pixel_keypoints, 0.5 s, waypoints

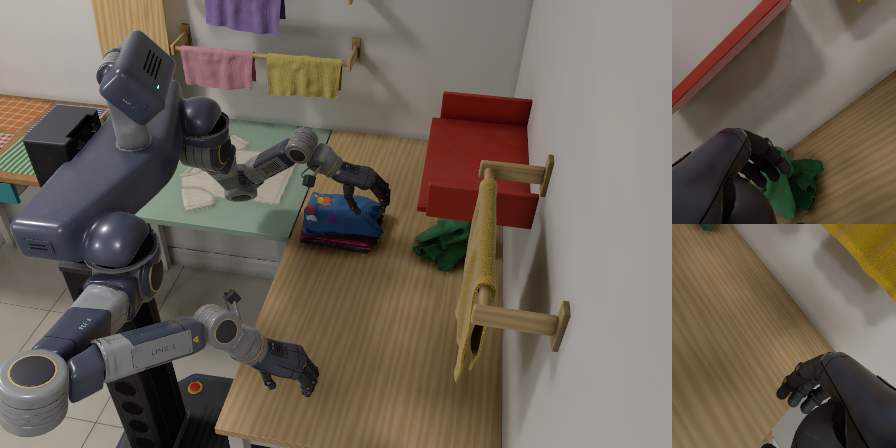R -95 311 1232, 0 77 64, 98 -12 14, 46, tips 15 17 124, 21 77 126, 4 78 125, -13 78 122, -28 80 109. L 86 -39 1584, 32 75 58, -93 13 34, 50, tips 15 -14 125, 21 -79 125, 4 -80 125, -13 -80 121, -28 -82 109. Base. Camera 1982, 0 -77 -64

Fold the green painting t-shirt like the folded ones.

R448675500437737500467729500t500500500i500500500m500500500r500500500l500500500 L518430511517488510540485513t500500500i500500500r500500500l500500500 B500500500
